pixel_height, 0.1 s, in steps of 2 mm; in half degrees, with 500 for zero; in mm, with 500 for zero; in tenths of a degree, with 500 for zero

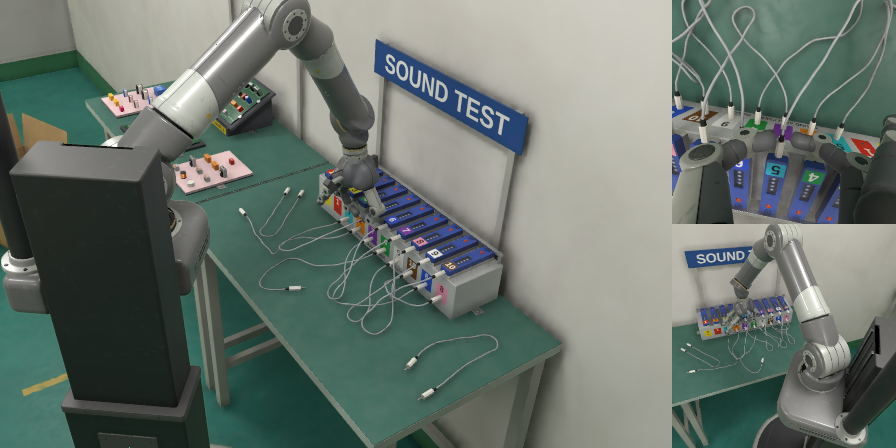R 77 992 1476, 10 99 -3, -64 9 77, 16, tips 0 -21 158, 30 124 157, 0 18 160, -30 125 156. Base. Camera 1912, 1 57 82, 100 -1 0

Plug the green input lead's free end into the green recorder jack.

R356212468500500500499t500501500i500500500m500500500r500500501 B500500500
